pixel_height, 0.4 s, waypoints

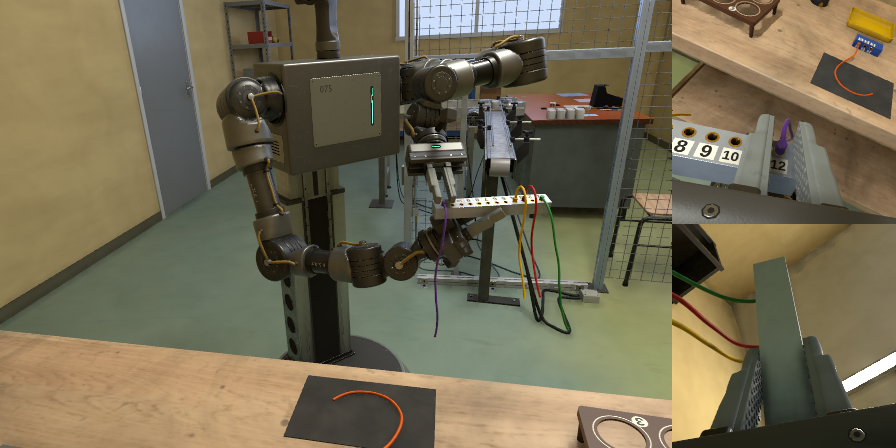R 291 314 843, 83 -54 -11, -4 -25 97, 30. L 190 277 828, 3 53 -85, -100 -1 -4, 17. Camera 494, -2 36 93, 100 5 0

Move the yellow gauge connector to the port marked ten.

R494207181500500500470 L443191221499499500497
